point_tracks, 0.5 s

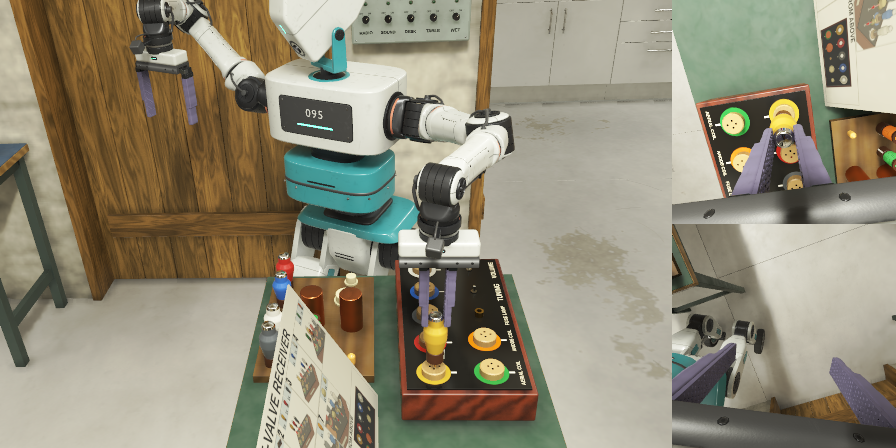R -416 -275 1684, 5 87 50, -87 -21 45, 128. L 174 163 1158, 4 87 49, -100 0 8, 27. Base. Camera 1724, -5 -87 -50
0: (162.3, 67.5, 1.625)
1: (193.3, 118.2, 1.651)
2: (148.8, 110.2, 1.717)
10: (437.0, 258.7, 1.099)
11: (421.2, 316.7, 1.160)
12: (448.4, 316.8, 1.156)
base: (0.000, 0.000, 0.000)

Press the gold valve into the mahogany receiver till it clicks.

0: (162.3, 67.6, 1.625)
1: (193.2, 118.3, 1.651)
2: (148.8, 110.3, 1.718)
10: (435.6, 260.4, 1.100)
11: (427.6, 318.3, 1.160)
12: (439.2, 318.4, 1.159)
